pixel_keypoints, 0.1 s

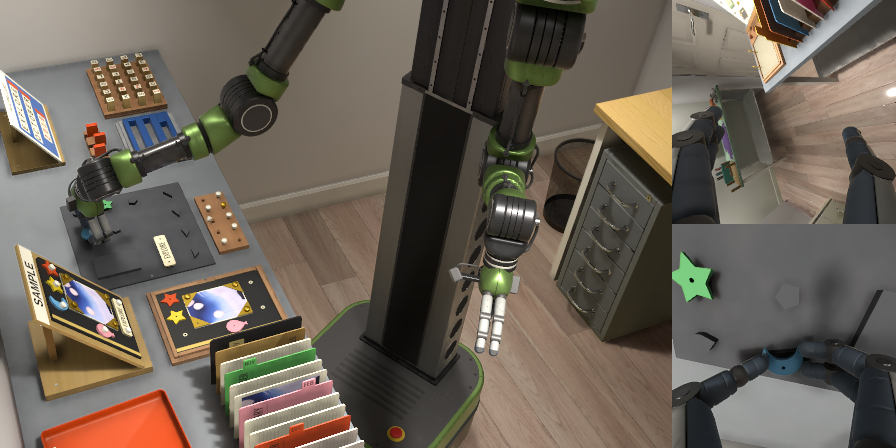R -559 23 2015, -11 70 70, 65 58 -48, 29, tips 0 -23 129, 12 23 130, -12 23 130. L 260 215 1559, -21 97 -11, 7 13 99, 126, tips 0 75 145, 12 -74 147, -12 -74 147. Base. Camera 1434, 8 -73 -68

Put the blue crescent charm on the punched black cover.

R252455499252504498261520500t500502499i500498499m500499500 L658581500 B500500500
